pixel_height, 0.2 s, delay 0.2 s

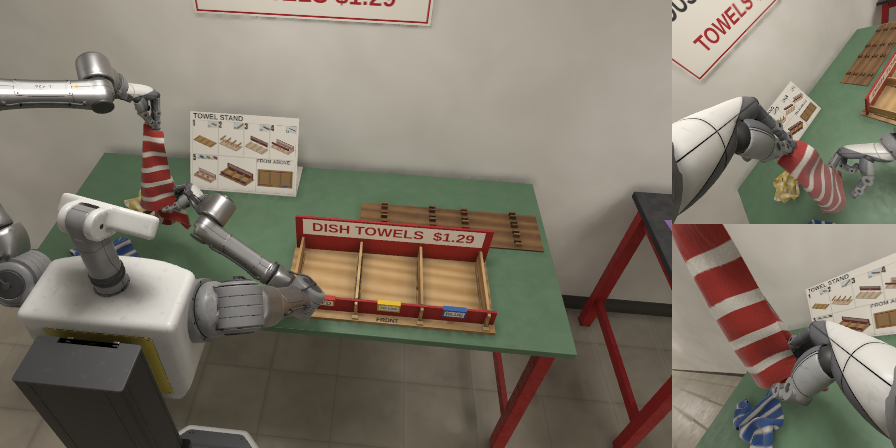R -497 1080 1192, -88 47 1, 2 0 100, 30, tips 15 28 134, 25 74 135, 7 73 135, -11 43 71. L -498 829 1239, 0 100 0, -51 0 -86, 0, tips 19 -53 133, 28 -56 136, 5 -47 132, -11 -47 60. Base. Camera 1363, 1 70 72, 100 -1 0

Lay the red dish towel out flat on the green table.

R167203284500500500489t501506500i500495500m500495500r500500500 L151124534t504472485i493521491m500507495r500500500 B500500500
